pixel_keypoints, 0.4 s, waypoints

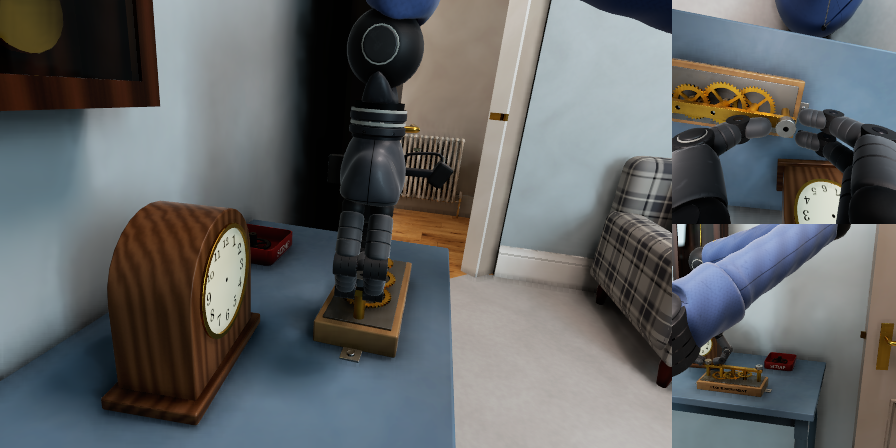R 32 72 485, -7 95 32, -15 30 -94, 30, tips 0 -26 158, 15 26 160, -15 25 161. Base. Camera 299, 7 -95 -32

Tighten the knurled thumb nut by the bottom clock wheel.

R538401478529532511528573443t500483514i500521519m500522518 B500500500
